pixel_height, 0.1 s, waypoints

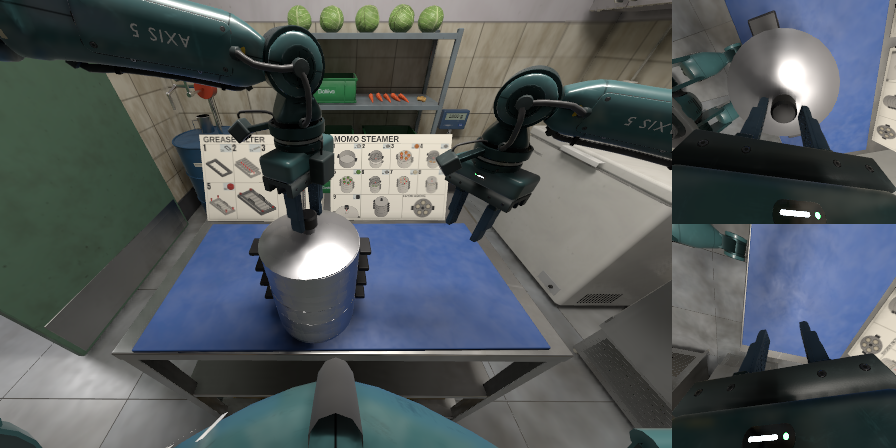R 236 266 313, 0 100 0, -47 0 88, 43. L -48 231 297, 0 100 1, 47 -1 88, 43. Base. Head 0 40. Camera 524, 0 64 77, 100 0 0

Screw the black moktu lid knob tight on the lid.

R463224259 L306215293500501500482 B500500500 E498500
